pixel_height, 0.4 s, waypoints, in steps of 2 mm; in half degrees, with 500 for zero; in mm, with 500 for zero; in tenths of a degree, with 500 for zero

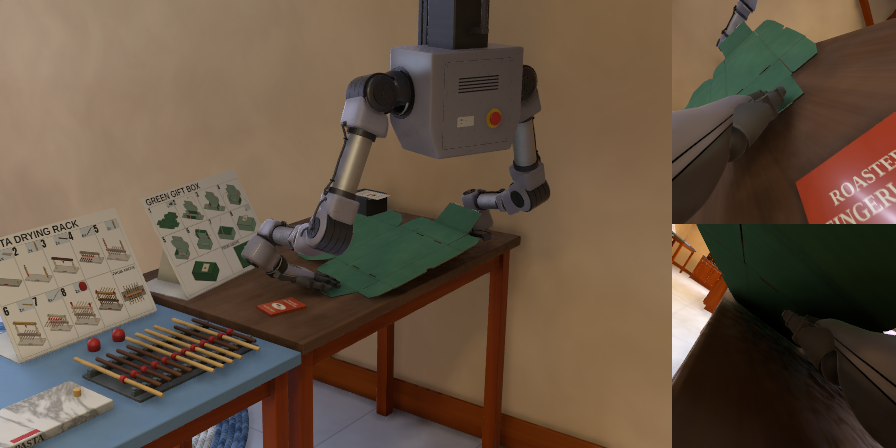R 291 911 2700, -49 81 -31, -69 -58 -43, 29, tips 56 104 74, 30 143 97, 5 153 103, -20 144 98, -44 122 86. L -81 941 2405, 16 98 10, -84 19 -50, 32, tips 56 -104 74, 30 -145 95, 5 -156 97, -20 -146 96, -44 -121 87. Base. Camera 1707, 0 28 96, 100 0 0

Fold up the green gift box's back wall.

R413254398502498497499t500500501i500500500m500499500r500500500l500500500 L306306380496500504485t500499500i499507508m500508510r501507507l500499498 B500500500
